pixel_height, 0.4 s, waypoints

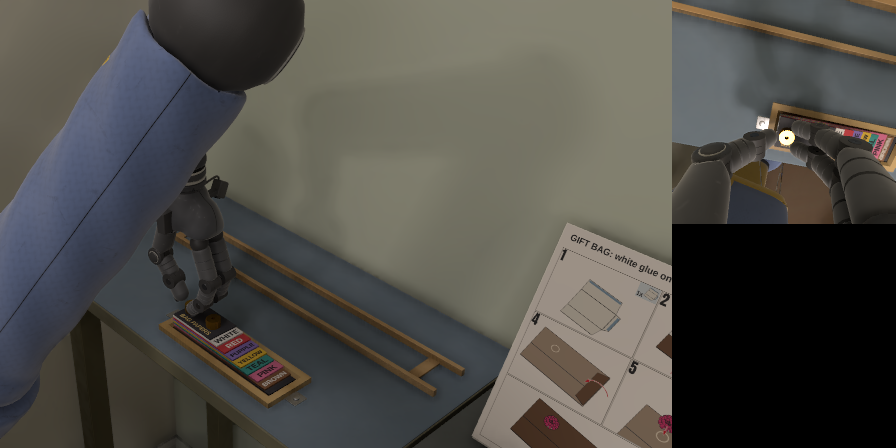R -181 719 1073, 1 100 0, 82 -1 -58, 18, tips 0 -21 176, 15 19 178, -15 19 178. Base. Camera 775, 2 48 87, 100 -4 0

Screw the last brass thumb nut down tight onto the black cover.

R189294056500410500499t500501500i500500500m500500500 B500500500
